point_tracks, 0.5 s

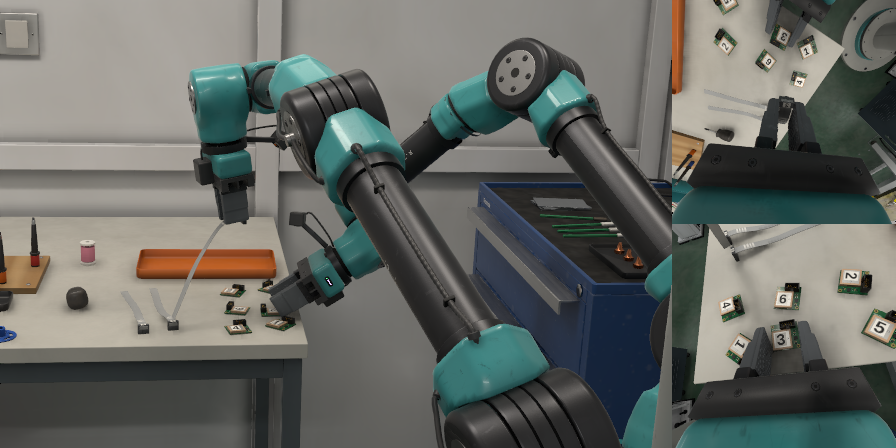R -90 124 1751, -85 52 4, -11 -25 96, 35. L -160 -18 1659, 9 93 34, 40 28 -87, 16. Camera 606, 3 -96 -26
0: (342.3, 260.8, 1.746)
1: (281.0, 304.4, 1.725)
2: (278.9, 293.6, 1.777)
10: (222.1, 137.0, 1.617)
11: (235.8, 214.4, 1.643)
12: (228.6, 208.1, 1.674)

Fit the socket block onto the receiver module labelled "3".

0: (342.2, 261.0, 1.746)
1: (280.7, 303.6, 1.729)
2: (279.0, 294.6, 1.773)
10: (229.7, 157.2, 1.643)
11: (243.5, 233.3, 1.665)
12: (243.0, 228.5, 1.690)
